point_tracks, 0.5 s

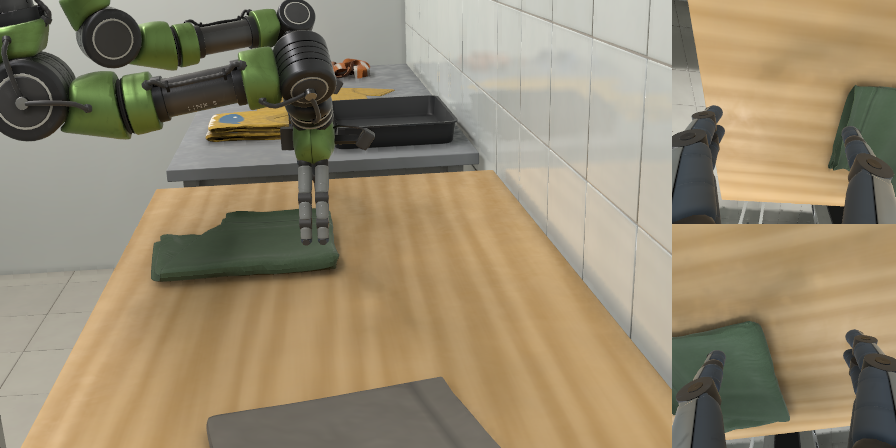R -24 -10 1310, 5 95 32, -6 32 -95, 126, tips 0 -76 146, 12 74 147, -12 74 147. L -66 -141 1718, 5 95 30, 5 30 -95, 126, tips 0 75 146, 12 -74 147, -12 -74 147. Base. Camera 500, -5 -95 -31
0: (312.8, 134.2, 1.272)
1: (321.8, 201.0, 1.379)
2: (313.7, 232.7, 1.241)
3: (0.000, -0.076, 0.146)
4: (0.012, 0.074, 0.147)
5: (-0.012, 0.074, 0.147)
10: (296.3, 84.3, 1.682)
11: (300.7, 157.0, 1.649)
12: (299.7, 139.5, 1.788)
13: (0.000, 0.075, 0.146)
14: (0.012, -0.074, 0.147)
15: (-0.012, -0.074, 0.147)
base: (0.000, 0.000, 0.000)

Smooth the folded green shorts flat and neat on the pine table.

0: (302.8, 133.7, 1.219)
1: (313.9, 203.5, 1.326)
2: (302.3, 236.4, 1.187)
3: (0.000, -0.075, 0.146)
4: (0.012, 0.074, 0.146)
5: (-0.012, 0.074, 0.146)
13: (0.000, 0.074, 0.146)
